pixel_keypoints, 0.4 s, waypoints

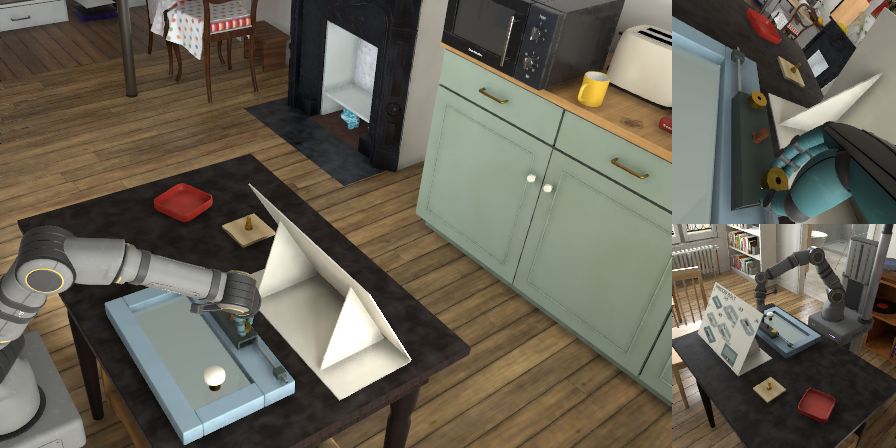R -187 207 1433, -7 80 59, 14 -58 80, 18, tips 13 23 104, 20 54 105, 6 55 105. Base. Camera 1851, 8 -80 -59

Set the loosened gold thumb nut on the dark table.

R379556508378628512384617503t500509498i499495498m500495498
